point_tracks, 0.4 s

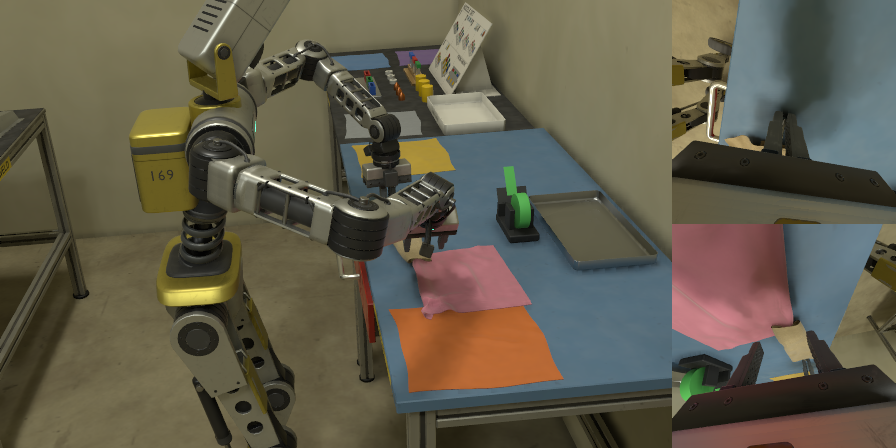R 184 42 1619, 1 49 87, -100 8 -4, 61. L 129 -35 1907, 7 92 40, 98 -15 17, 6. Base. Camera 1713, -6 -90 -44
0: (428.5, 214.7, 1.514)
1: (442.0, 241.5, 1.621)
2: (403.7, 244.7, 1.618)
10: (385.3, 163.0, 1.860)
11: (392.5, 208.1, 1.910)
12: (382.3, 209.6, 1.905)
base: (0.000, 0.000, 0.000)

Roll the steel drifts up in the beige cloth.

0: (428.5, 214.7, 1.515)
1: (442.0, 241.5, 1.621)
2: (403.7, 244.7, 1.618)
10: (386.6, 163.3, 1.857)
11: (393.0, 208.7, 1.907)
12: (384.3, 209.9, 1.903)
